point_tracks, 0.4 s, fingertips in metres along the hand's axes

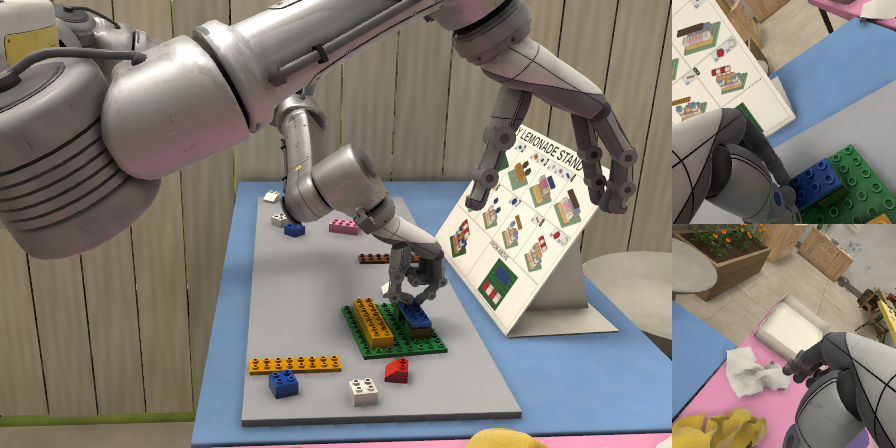R 188 -28 645, -2 94 34, 100 -1 9, 104, tips 9 -10 133, 25 112 135, 7 113 135, -11 113 131. L 121 122 1091, -2 94 34, -97 6 -22, 0, tips 18 -41 121, 19 -60 123, 7 -47 79, -11 -43 71. Base. Camera 538, 2 -94 -34
0: (555.6, 60.5, 0.604)
1: (473.0, 193.0, 0.639)
2: (603.0, 192.8, 0.650)
3 thumb: (0.009, -0.010, 0.133)
4 index: (0.025, 0.112, 0.135)
5 middle: (0.007, 0.113, 0.135)
6 ring: (-0.011, 0.113, 0.131)
10: (416.9, 228.8, 1.050)
11: (406.2, 301.4, 1.088)
12: (418.3, 300.3, 1.093)
13 thumb: (0.018, -0.041, 0.121)
14 index: (0.019, -0.060, 0.123)
15 middle: (0.007, -0.047, 0.079)
16 ring: (-0.011, -0.043, 0.071)
base: (0.000, 0.000, 0.000)

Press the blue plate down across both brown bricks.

0: (556.0, 60.8, 0.604)
1: (473.3, 193.3, 0.639)
2: (603.4, 193.1, 0.650)
10: (417.0, 230.4, 1.050)
11: (406.3, 302.9, 1.088)
12: (418.4, 301.8, 1.093)
13 thumb: (0.019, -0.047, 0.120)
14 index: (0.020, -0.054, 0.121)
15 middle: (0.007, -0.047, 0.080)
